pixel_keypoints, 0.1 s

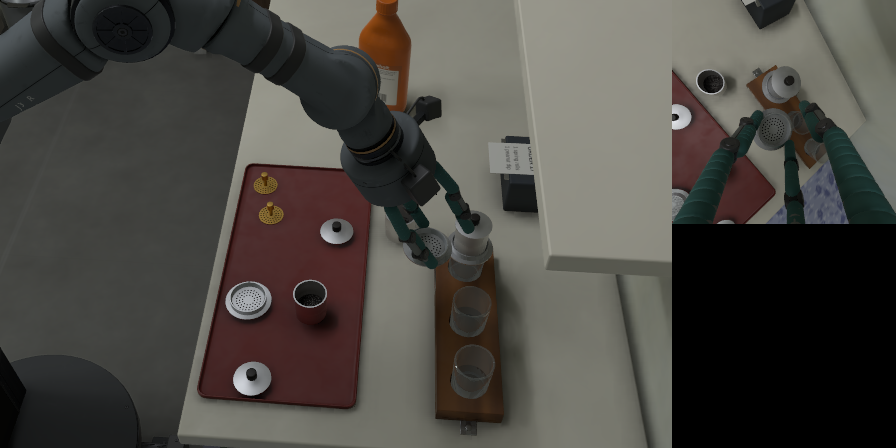R 136 14 1068, 44 54 72, 89 -35 -29, 62. Camera 979, 0 -64 -76

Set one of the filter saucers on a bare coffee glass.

R595463487613549480644536489
